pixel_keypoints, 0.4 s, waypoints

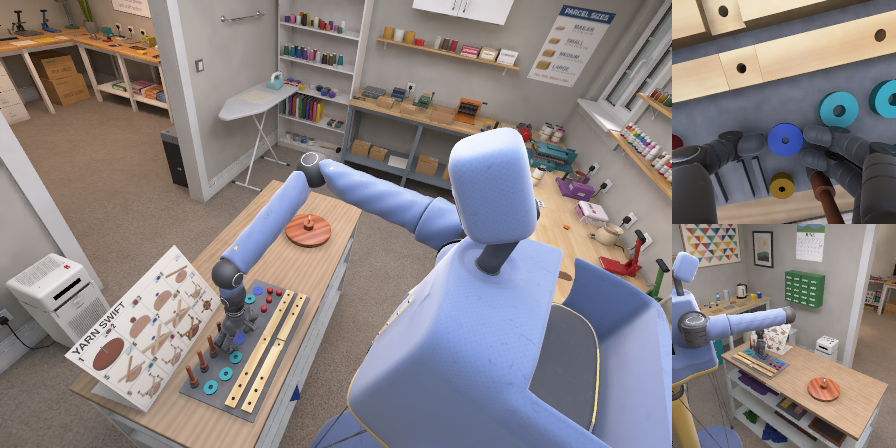R -351 417 1115, -13 75 65, -54 49 -68, 42, tips 0 -33 158, 15 31 160, -15 31 160. Base. Camera 1093, 13 -75 -65

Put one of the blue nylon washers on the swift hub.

R401643503411659506396681499t500501500i500501501m500501501 B500500500
